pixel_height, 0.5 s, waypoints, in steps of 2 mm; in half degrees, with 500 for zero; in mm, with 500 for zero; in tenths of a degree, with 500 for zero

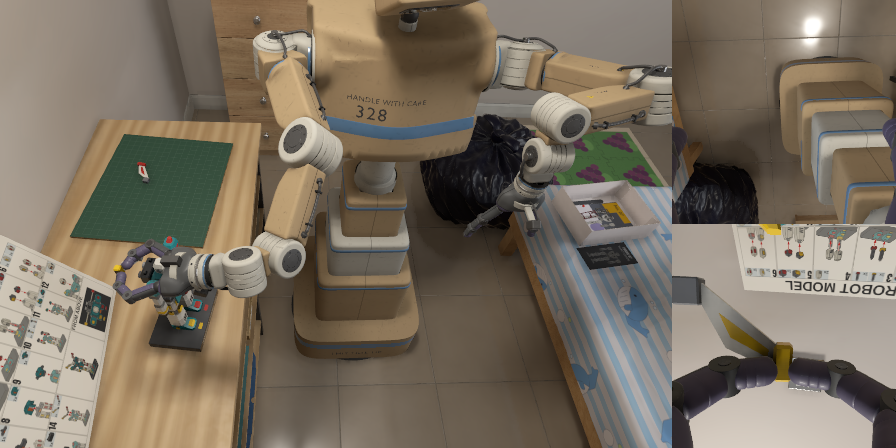R -338 681 403, -97 23 10, -10 3 -99, 6, tips 0 -12 130, 0 10 131. L 421 758 584, 0 100 0, -100 0 -6, 126, tips 0 75 146, 0 -74 147. Base. Camera 1784, 5 79 61, 100 -7 0

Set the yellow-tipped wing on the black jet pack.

R123282537497499503494t500506497i500492496 L499231513500500500500 B500500500
